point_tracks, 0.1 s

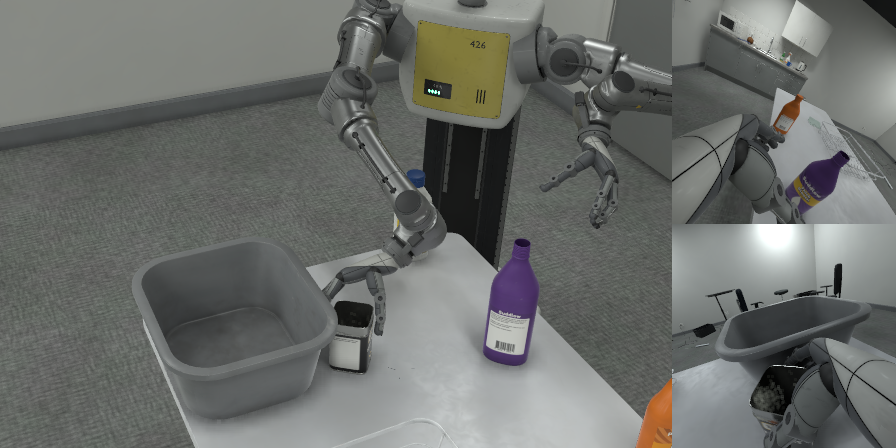R 28 186 1725, -15 97 -19, -98 -12 15, 89, tips 10 -1 134, 25 103 136, 6 104 135, -11 104 131. L 451 -47 1783, -71 69 -17, -64 -51 58, 104, tips 9 10 133, 25 -112 135, 6 -113 135, -11 -113 131. Camera 1200, 2 -83 -55
0: (359.3, 259.7, 1.747)
1: (378.7, 326.9, 1.717)
2: (321.3, 318.8, 1.733)
3: (0.010, -0.001, 0.134)
4: (0.025, 0.103, 0.136)
5: (0.006, 0.104, 0.135)
6: (-0.011, 0.104, 0.131)
10: (610.2, 156.6, 1.804)
11: (544.6, 183.1, 1.818)
12: (595.0, 214.9, 1.747)
13: (0.009, 0.010, 0.133)
14: (0.025, -0.112, 0.135)
15: (0.006, -0.113, 0.135)
16: (-0.011, -0.113, 0.131)

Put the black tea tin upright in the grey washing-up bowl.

0: (359.2, 259.7, 1.747)
1: (377.7, 326.7, 1.717)
2: (322.2, 318.9, 1.733)
3: (0.010, 0.001, 0.134)
4: (0.025, 0.101, 0.136)
5: (0.006, 0.101, 0.135)
6: (-0.011, 0.101, 0.131)
10: (610.1, 156.7, 1.804)
11: (544.6, 183.2, 1.818)
12: (595.0, 214.9, 1.747)
